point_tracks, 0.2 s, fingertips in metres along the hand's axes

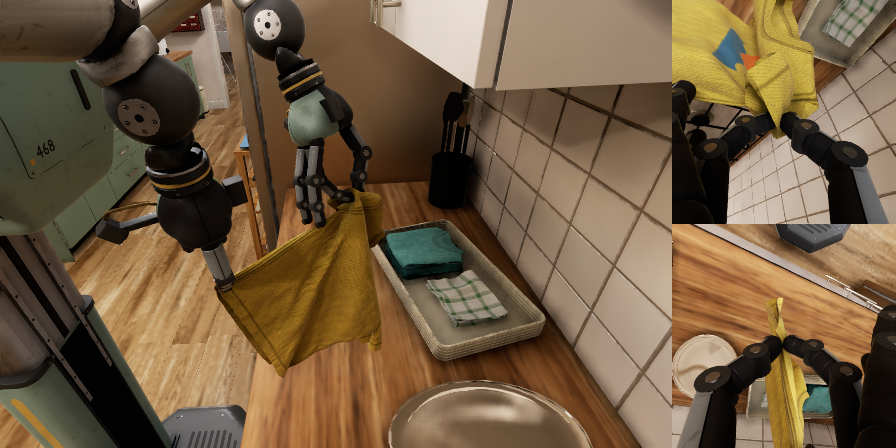R -150 67 470, 5 76 65, -52 -54 66, 0, tips 0 -10 145, 23 84 143, 0 7 147, -23 78 145. L 26 -53 530, 44 83 33, 77 -54 34, 0, tips 0 5 144, 23 -78 145, 0 -12 145, -23 -78 145. Base. Camera 1524, -4 -83 -55
0: (192.2, 201.6, 0.392)
1: (222.6, 279.3, 0.464)
2: (218.0, 269.6, 0.477)
3 thumb: (0.000, -0.010, 0.145)
4 index: (0.023, 0.084, 0.143)
5 middle: (0.000, 0.007, 0.147)
6 ring: (-0.023, 0.078, 0.145)
10: (315.3, 111.0, 0.491)
11: (357.8, 183.7, 0.534)
12: (347.6, 190.6, 0.527)
13 thumb: (0.000, 0.005, 0.144)
14 index: (0.023, -0.078, 0.145)
15 middle: (0.000, -0.012, 0.145)
16 ring: (-0.023, -0.078, 0.145)
base: (0.000, 0.000, 0.000)

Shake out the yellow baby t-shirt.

0: (188.9, 212.3, 0.386)
1: (219.5, 290.0, 0.457)
2: (215.7, 279.6, 0.471)
3 thumb: (0.000, 0.007, 0.137)
4 index: (0.023, 0.088, 0.140)
5 middle: (0.000, -0.019, 0.133)
6 ring: (-0.023, 0.077, 0.145)
10: (316.5, 118.4, 0.466)
11: (361.1, 194.3, 0.507)
12: (350.1, 201.6, 0.501)
13 thumb: (0.000, -0.009, 0.136)
15 middle: (0.000, 0.011, 0.135)
